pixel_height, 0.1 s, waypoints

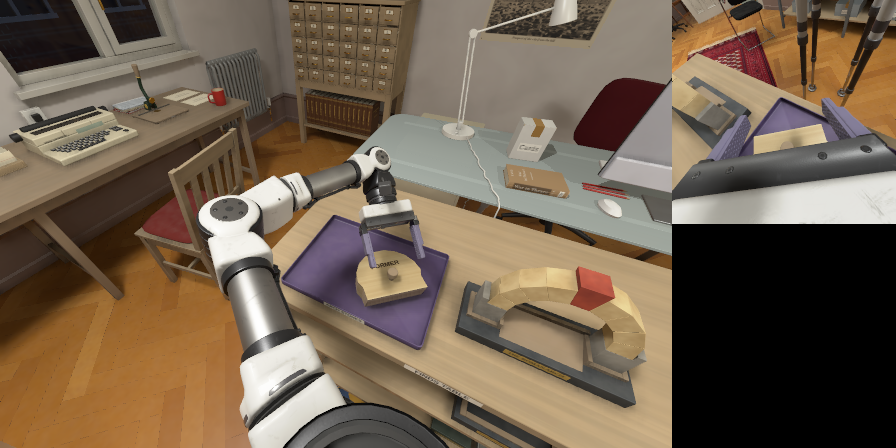R 131 454 378, 20 54 -82, -97 0 -23, 100. Base. Camera 618, 0 68 73, 100 0 0

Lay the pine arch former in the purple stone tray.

R397253180500500500500 B500500500
